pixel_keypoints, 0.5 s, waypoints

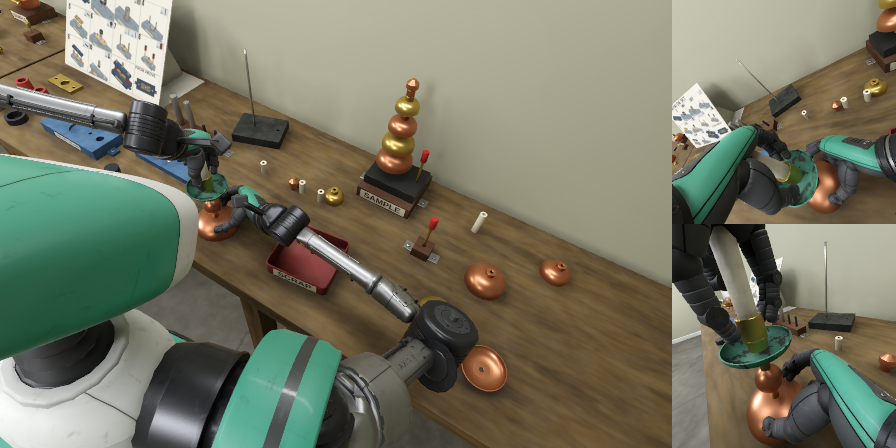R -258 -21 864, -79 36 49, -7 -85 52, 58, tips 18 10 125, 24 82 125, 8 84 124, -10 41 62, -22 40 56. L -262 -95 768, -7 62 78, -11 77 -63, 35, tips 15 -22 124, 23 -72 126, 6 -72 126, -10 -41 64, -22 -39 58. Base. Camera 717, 6 -62 -79

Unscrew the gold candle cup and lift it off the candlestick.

R422456508385506512387472503t497503499i500500500m498496500r500501498l501501498 L357356503358434515382424491t500500500m500500500r500501501l500500501 B500500500
